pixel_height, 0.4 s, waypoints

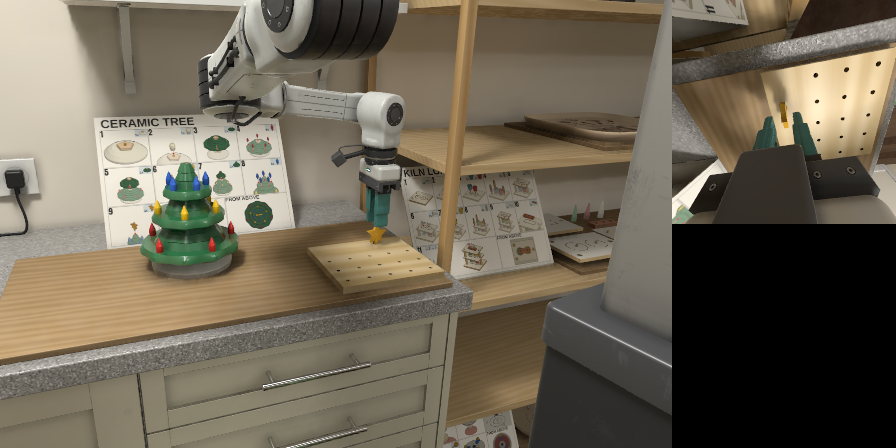R 95 366 1070, 0 100 0, 38 0 -93, 26. Base. Camera 450, 1 34 94, 100 -2 0

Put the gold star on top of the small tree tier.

R375230054500500500497 B500500500
